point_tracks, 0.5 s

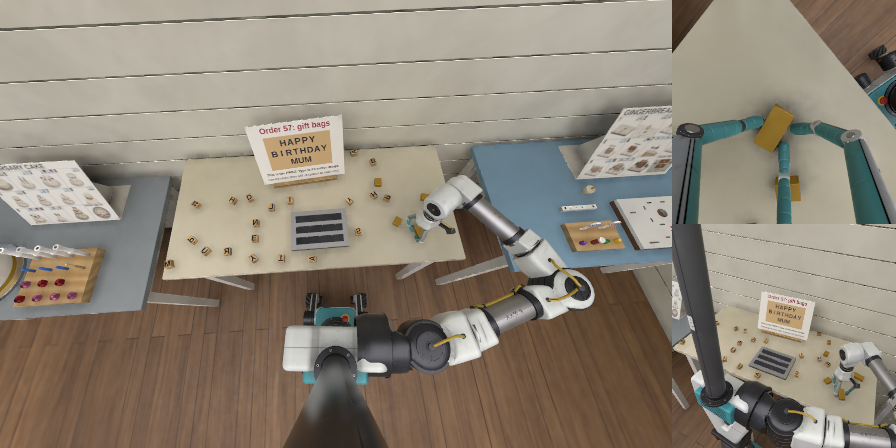R 329 34 949, 7 34 94, -93 36 -6, 34, tips 0 -38 199, 14 8 200, -14 8 200. Base. Camera 919, -1 -36 -93
0: (424.1, 221.3, 0.836)
1: (421.7, 229.1, 0.950)
2: (409.7, 233.8, 0.947)
3: (0.000, -0.038, 0.199)
4: (0.014, 0.008, 0.200)
5: (-0.014, 0.008, 0.200)
base: (0.000, 0.000, 0.000)

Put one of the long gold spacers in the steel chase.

0: (424.1, 221.3, 0.836)
1: (418.6, 230.3, 0.950)
2: (412.8, 232.6, 0.948)
3: (0.000, -0.025, 0.200)
4: (0.002, 0.000, 0.199)
5: (-0.002, 0.000, 0.199)
